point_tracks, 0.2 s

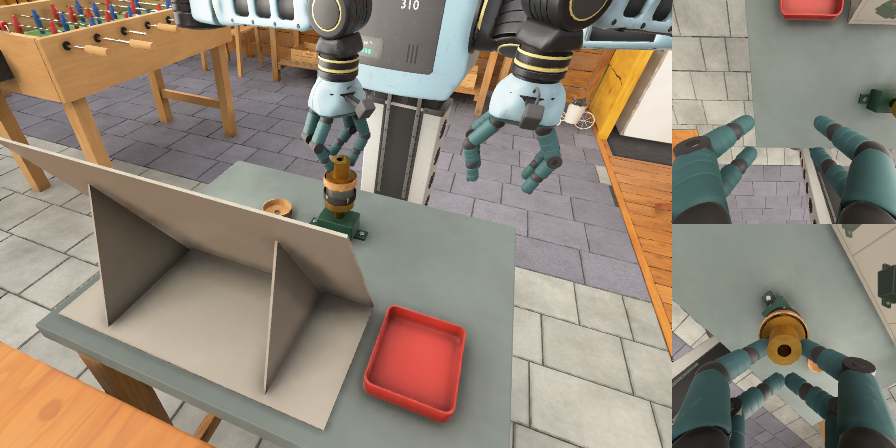R -2 -115 635, -3 77 64, -87 29 -40, 24, tips 19 -20 131, 19 21 131, -19 8 127, -19 -7 127. L 235 -74 532, -3 77 63, -93 -25 26, 57, tips 19 37 131, 19 -37 131, -19 -37 131, -19 36 131. Base. Camera 458, 3 -78 -63
0: (336.5, 83.8, 0.559)
1: (345.2, 152.2, 0.644)
2: (322.5, 158.0, 0.626)
3: (0.019, -0.020, 0.131)
4: (0.019, 0.021, 0.131)
5: (-0.019, 0.008, 0.127)
6: (-0.019, -0.007, 0.127)
10: (531.1, 86.0, 0.456)
11: (472.7, 165.2, 0.542)
12: (529.4, 176.9, 0.521)
13: (0.019, 0.037, 0.131)
14: (0.019, -0.037, 0.131)
15: (-0.019, -0.037, 0.131)
16: (-0.019, 0.036, 0.131)
base: (0.000, 0.000, 0.000)

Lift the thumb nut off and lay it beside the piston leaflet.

0: (336.5, 81.5, 0.556)
1: (341.4, 151.4, 0.639)
2: (326.4, 155.2, 0.627)
3: (0.019, -0.008, 0.127)
4: (0.019, 0.003, 0.125)
5: (-0.019, 0.005, 0.125)
6: (-0.019, -0.003, 0.125)
10: (531.1, 85.8, 0.456)
11: (472.7, 165.1, 0.542)
12: (529.4, 176.7, 0.521)
13: (0.019, 0.036, 0.131)
16: (-0.019, 0.037, 0.131)
